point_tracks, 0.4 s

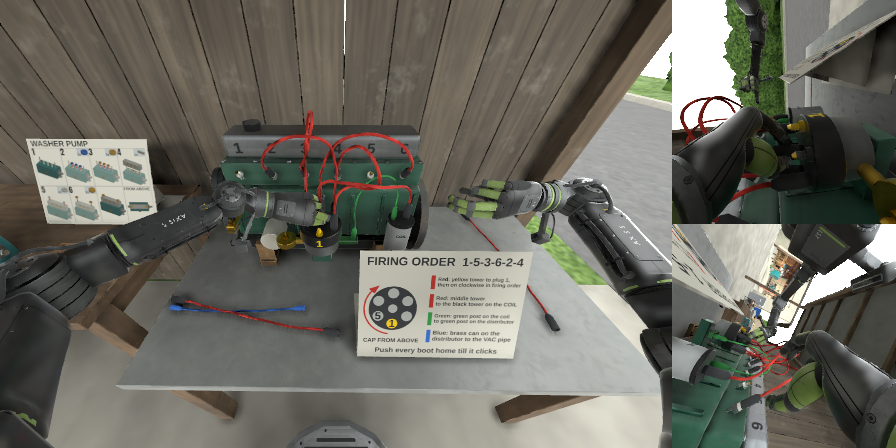R 285 -63 515, -75 -32 58, -66 38 -65, 68, tips 15 5 125, 24 88 125, 6 89 125, -10 40 66, -21 39 60. L -45 -19 604, 48 0 88, -87 -17 47, 11, tips 7 -33 124, 20 -57 125, 10 -61 126, -10 -43 56, -22 -42 51. Base. Head 0 41. Camera 678, 0 -75 -66
0: (523.8, 210.5, 0.445)
1: (464.6, 190.1, 0.543)
2: (452.9, 201.7, 0.486)
3: (0.015, 0.005, 0.125)
4: (0.024, 0.088, 0.125)
5: (0.006, 0.089, 0.125)
6: (-0.010, 0.040, 0.066)
7: (-0.021, 0.039, 0.060)
10: (288.8, 214.2, 0.499)
11: (313.4, 215.0, 0.612)
12: (323.0, 216.8, 0.597)
13: (0.007, -0.033, 0.124)
14: (0.020, -0.057, 0.125)
15: (0.010, -0.061, 0.126)
16: (-0.010, -0.043, 0.056)
17: (-0.022, -0.042, 0.051)
base: (0.000, 0.000, 0.000)
head: (0.000, 0.720)

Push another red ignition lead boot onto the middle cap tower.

0: (523.2, 210.4, 0.446)
1: (464.3, 190.1, 0.544)
2: (452.6, 201.7, 0.487)
3: (0.014, 0.005, 0.124)
4: (0.024, 0.089, 0.125)
10: (287.6, 213.9, 0.497)
11: (305.5, 213.3, 0.621)
12: (329.6, 217.7, 0.584)
13: (0.014, -0.005, 0.124)
14: (0.025, -0.084, 0.126)
15: (0.007, -0.086, 0.125)
16: (-0.010, -0.040, 0.065)
17: (-0.021, -0.039, 0.058)
